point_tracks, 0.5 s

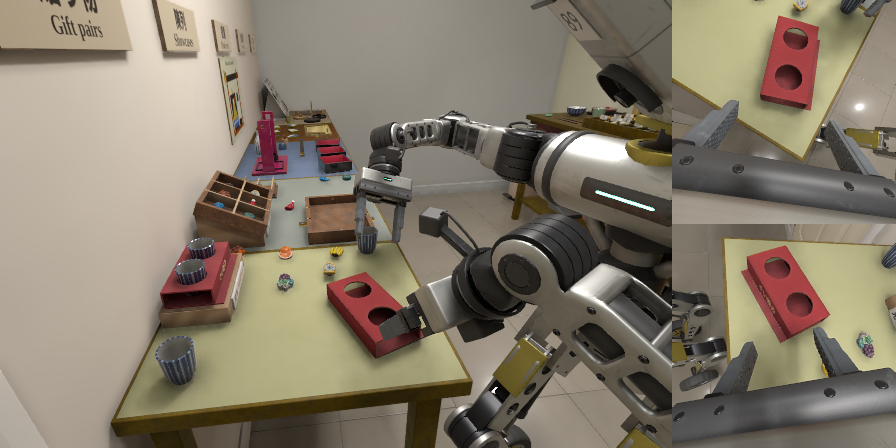R 83 18 703, -13 95 -27, -95 -20 -24, 68. L 116 122 472, -26 45 85, 89 -22 39, 103. Base. Camera 1248, -3 -90 -44
0: (382.8, 176.3, 0.735)
1: (397.0, 236.3, 0.713)
2: (356.0, 227.6, 0.692)
10: (476.8, 288.5, 0.369)
11: (457.5, 300.6, 0.496)
12: (383.4, 330.9, 0.448)
base: (0.000, 0.000, 0.000)

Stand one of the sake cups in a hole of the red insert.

0: (371.3, 162.7, 0.820)
1: (388.3, 215.0, 0.796)
2: (347.4, 212.4, 0.805)
10: (478.5, 289.5, 0.366)
11: (458.7, 301.0, 0.493)
12: (384.2, 331.5, 0.445)
